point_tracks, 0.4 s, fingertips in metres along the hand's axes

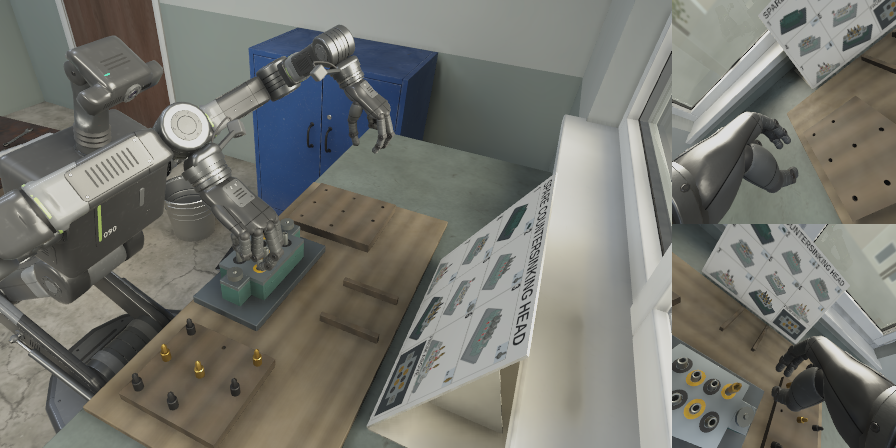R -127 52 723, -4 83 56, 89 28 -35, 21, tips 15 28 125, 24 64 125, 6 65 125, -10 40 66, -22 39 59. L 71 -186 1039, -5 80 60, -89 -31 34, 37, tips 15 -21 124, 24 -72 125, 6 -73 125, -10 -40 66, -21 -39 60. Base. Camera 633, 5 -80 -60
0: (250.5, 190.7, 0.656)
1: (244.9, 251.7, 0.730)
2: (266.3, 259.6, 0.716)
3 thumb: (0.015, 0.028, 0.125)
4 index: (0.024, 0.064, 0.125)
5 middle: (0.006, 0.065, 0.125)
6 ring: (-0.010, 0.040, 0.066)
7 little: (-0.022, 0.039, 0.059)
10: (371.0, 91.7, 0.967)
11: (354.7, 139.3, 1.049)
12: (377.1, 145.5, 1.030)
13 thumb: (0.015, -0.021, 0.124)
14 index: (0.024, -0.072, 0.125)
15 middle: (0.006, -0.073, 0.125)
16 ring: (-0.010, -0.040, 0.066)
17 little: (-0.021, -0.039, 0.060)
base: (0.000, 0.000, 0.000)

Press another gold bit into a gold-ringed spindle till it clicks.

0: (249.5, 252.2, 0.596)
1: (243.5, 309.9, 0.674)
2: (266.4, 320.1, 0.660)
3 thumb: (0.015, 0.029, 0.125)
4 index: (0.024, 0.065, 0.126)
7 little: (-0.021, 0.039, 0.059)
10: (371.1, 91.7, 0.967)
11: (354.8, 139.4, 1.049)
12: (377.1, 145.5, 1.030)
13 thumb: (0.016, -0.021, 0.124)
14 index: (0.024, -0.072, 0.126)
15 middle: (0.005, -0.072, 0.125)
16 ring: (-0.010, -0.039, 0.066)
17 little: (-0.021, -0.039, 0.059)
